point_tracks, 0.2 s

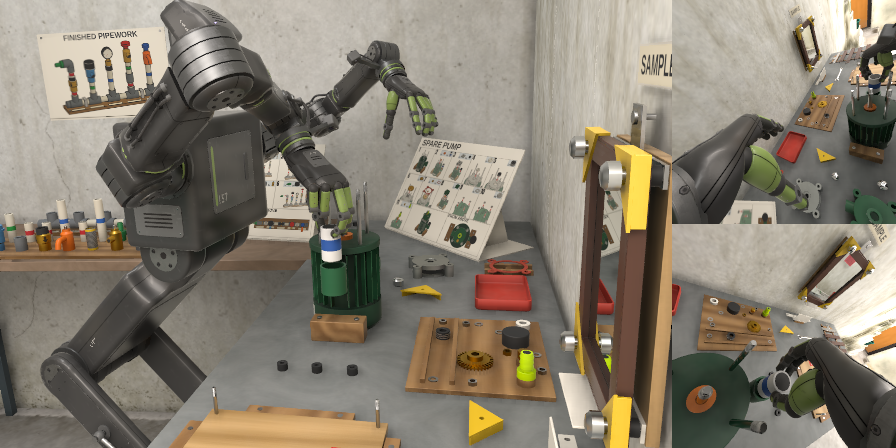R -9 5 1047, 5 97 25, 66 16 -74, 28, tips 15 24 124, 24 67 125, 6 67 125, -10 43 56, -22 42 51. L 152 -207 1361, -4 100 2, -57 -4 82, 96, tips 15 12 123, 21 -106 124, 4 -106 125, -13 -107 122, -28 -104 102. Base. Camera 487, -5 -97 -25
0: (326.1, 157.5, 1.017)
1: (320.9, 223.9, 1.065)
2: (338.9, 228.3, 1.030)
3: (0.015, 0.024, 0.124)
4: (0.024, 0.067, 0.125)
5: (0.006, 0.067, 0.125)
6: (-0.010, 0.043, 0.056)
7: (-0.022, 0.042, 0.051)
10: (404.6, 77.9, 1.359)
11: (385.9, 133.4, 1.409)
12: (419.7, 128.8, 1.313)
13: (0.015, 0.012, 0.123)
14: (0.021, -0.106, 0.124)
15: (0.004, -0.106, 0.125)
16: (-0.013, -0.107, 0.122)
17: (-0.028, -0.104, 0.102)
base: (0.000, 0.000, 0.000)

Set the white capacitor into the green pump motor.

0: (326.8, 160.1, 1.019)
1: (324.2, 227.2, 1.060)
2: (336.7, 230.2, 1.036)
3: (0.016, 0.038, 0.121)
4: (0.023, 0.060, 0.124)
5: (0.006, 0.059, 0.122)
7: (-0.021, 0.042, 0.051)
10: (404.5, 77.9, 1.359)
11: (385.8, 133.4, 1.409)
12: (419.7, 128.8, 1.313)
